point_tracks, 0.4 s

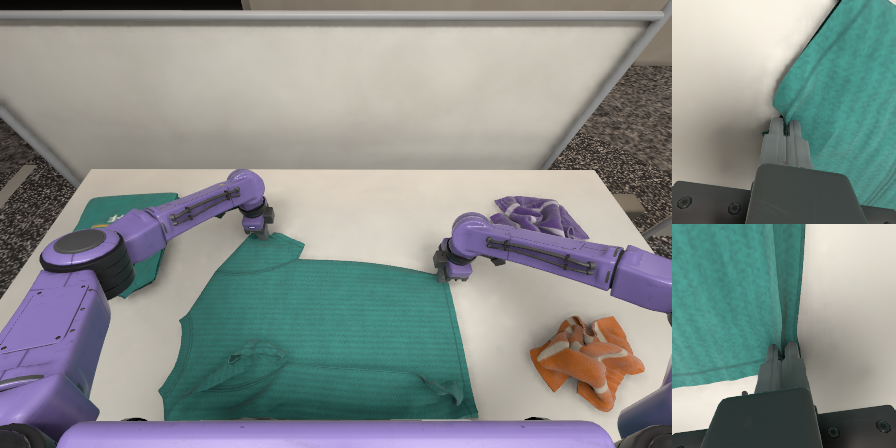R 286 141 784, 0 58 81, 1 -81 58, 4. L -214 32 862, 0 58 81, -1 81 -58, 4. Base. Head 0 54. Camera 1515, 0 -58 -81
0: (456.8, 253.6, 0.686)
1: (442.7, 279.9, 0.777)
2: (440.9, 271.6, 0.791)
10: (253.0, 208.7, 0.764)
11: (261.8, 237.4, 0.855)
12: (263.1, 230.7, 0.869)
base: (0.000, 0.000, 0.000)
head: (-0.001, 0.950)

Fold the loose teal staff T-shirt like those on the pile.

0: (461.0, 253.4, 0.661)
1: (445.7, 279.9, 0.753)
2: (444.1, 272.8, 0.765)
10: (244.3, 203.4, 0.692)
11: (255.0, 234.8, 0.784)
12: (256.2, 228.7, 0.796)
head: (-0.003, 0.950)
